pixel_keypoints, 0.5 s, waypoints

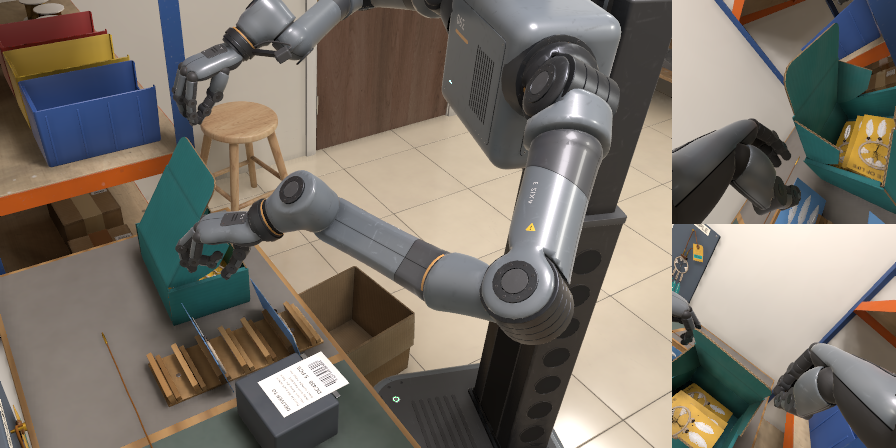R -252 -195 1239, -29 86 42, -80 3 -60, 0, tips 17 42 124, 24 53 125, 6 51 125, -13 51 121. L -203 67 1110, -32 75 57, 94 33 10, 36, tips 17 -20 124, 26 -73 125, 6 -73 124, -13 -40 66. Base. Camera 1677, 3 -80 -60

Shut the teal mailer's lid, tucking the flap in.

R393271425383372430372371430t500502499i500497499m500499499r500500500 L345490500350580503323554517t500500500i500500500m500500500r500500500 B500500500
